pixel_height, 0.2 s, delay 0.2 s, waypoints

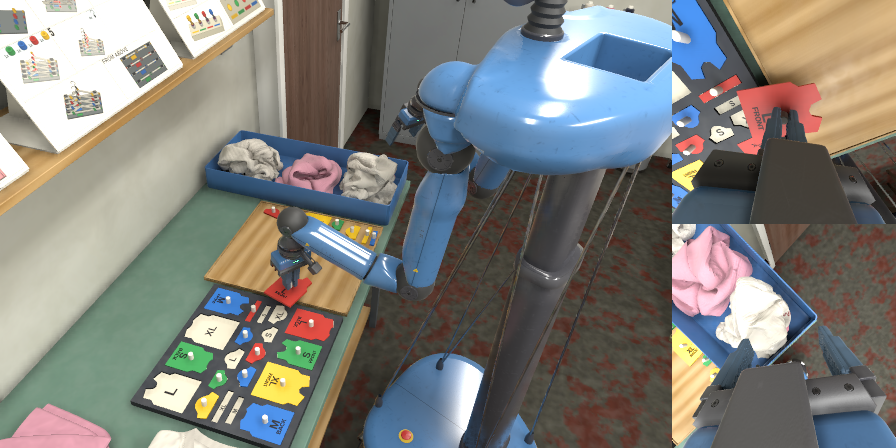R 239 878 1603, -26 91 34, 80 0 60, 94. L -98 1031 1061, -6 99 10, 82 -1 57, 11. Base. Camera 1105, 2 62 79, 100 -2 0

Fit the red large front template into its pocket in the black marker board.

R401135227499500499500 L271294075499464501489 B500500500
